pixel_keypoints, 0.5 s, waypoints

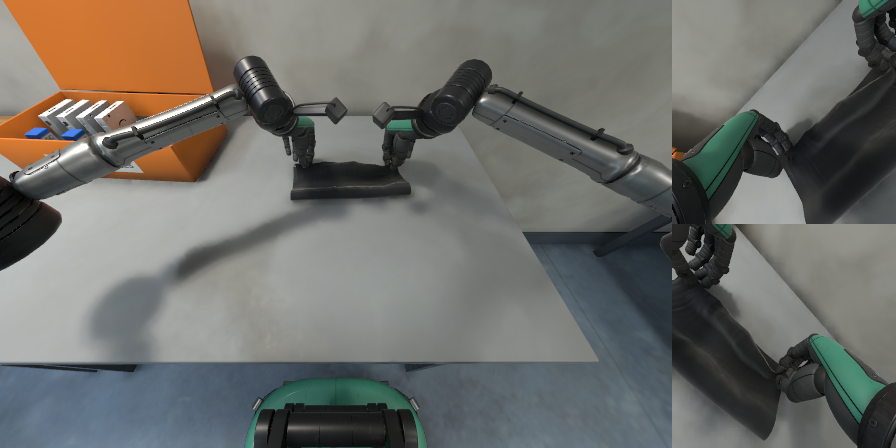R 131 -138 520, 1 60 80, -25 -77 59, 0, tips 15 41 122, 22 56 125, 4 57 125, -13 56 121, -27 57 109. L -71 -145 522, -1 59 80, -18 79 -59, 1, tips 15 -42 123, 22 -58 125, 4 -57 124, -12 -56 122, -28 -59 110. Base. Head 0 38. Camera 367, 0 -60 -80

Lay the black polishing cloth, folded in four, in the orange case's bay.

R567329504559416489551398517t500484502i499513500m500511500r500514500l500515500 L463326502467413486471394516t499518502i499488500m500488501r500487500l500487500 B500500500 E501500
